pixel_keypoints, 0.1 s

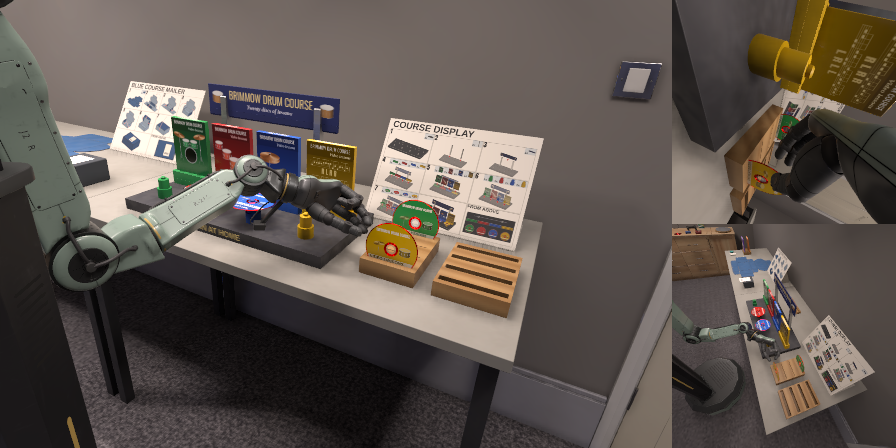R 51 7 938, 79 56 -24, 47 -30 83, 21, tips 19 36 148, 31 76 150, 8 77 149, -13 48 80. Base. Camera 485, 4 -91 -41

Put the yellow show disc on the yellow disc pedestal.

R485465495524513499531506492t500503500i500496500m500497500r500500500 B500500500
